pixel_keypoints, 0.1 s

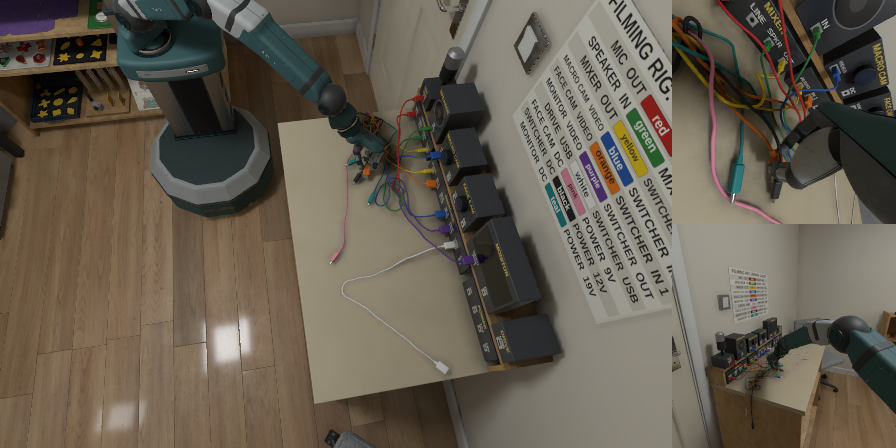R 86 -165 1110, -8 63 77, 99 16 -3, 5, tips 15 34 124, 15 64 126, 6 44 63. Base. Camera 996, 4 -38 -92

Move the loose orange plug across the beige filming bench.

R535362498526412500531413500t503526489i506470487m500500500 B500500500
